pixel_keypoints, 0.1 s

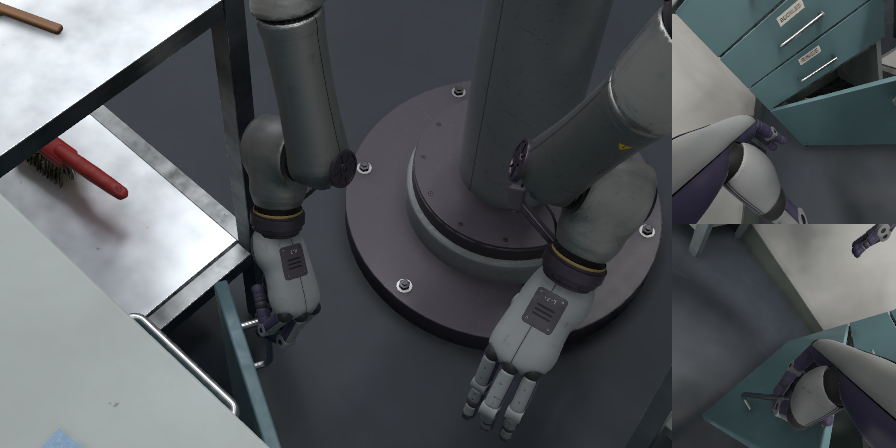R -87 126 1435, -42 56 72, 49 80 -34, 2, tips 17 40 137, 23 60 138, 5 58 137, -11 28 76. L 190 162 1234, 0 55 83, 56 -69 46, 106, tips 17 12 136, 28 -115 137, 5 -116 138, -18 -116 134. Camera 1620, 0 -55 -83

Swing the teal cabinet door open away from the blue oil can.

R504564503462629502468647503t501516495i499492497m500496498r500500496
